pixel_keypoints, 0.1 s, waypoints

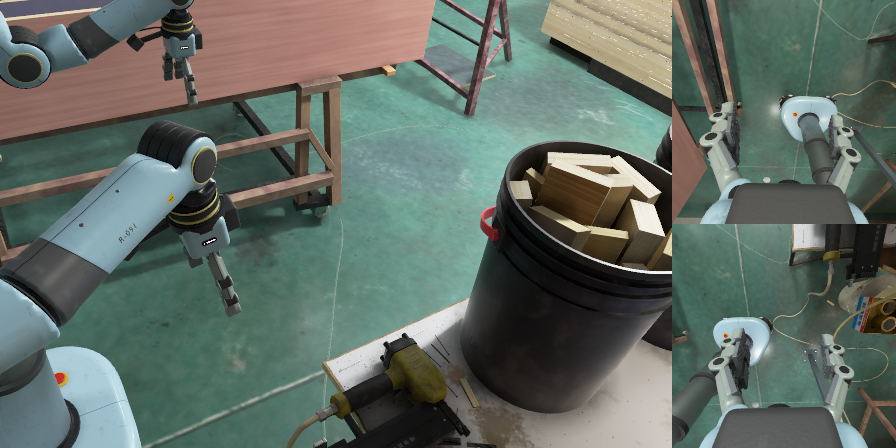R -163 83 805, 5 68 73, 50 62 -61, 88. L -344 -297 1309, -10 74 66, 49 61 -62, 104. Camera 1645, 10 -74 -66

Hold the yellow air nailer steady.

R418549499434580504466651513 L343227500
